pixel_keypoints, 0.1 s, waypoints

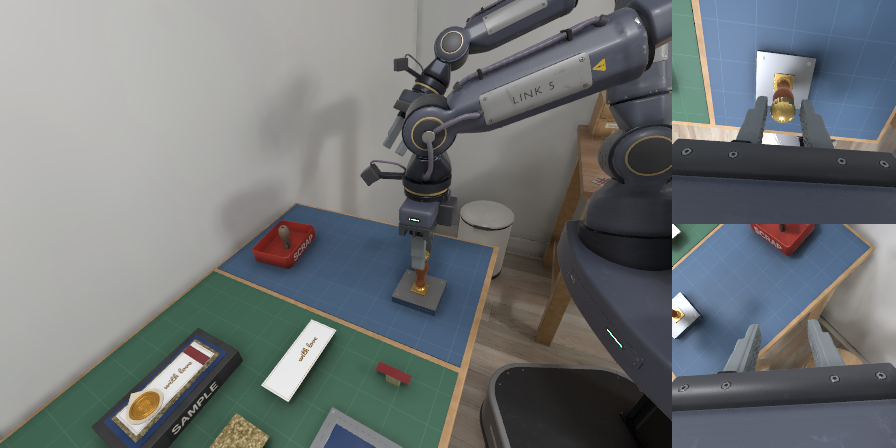R 135 -178 716, -48 83 28, -34 -47 81, 50. L 149 52 540, 11 83 55, 48 -53 70, 34. Base. Camera 456, -11 -83 -55

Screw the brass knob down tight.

R586309499565389499550377499 L588453499588535486582552513 B500500500
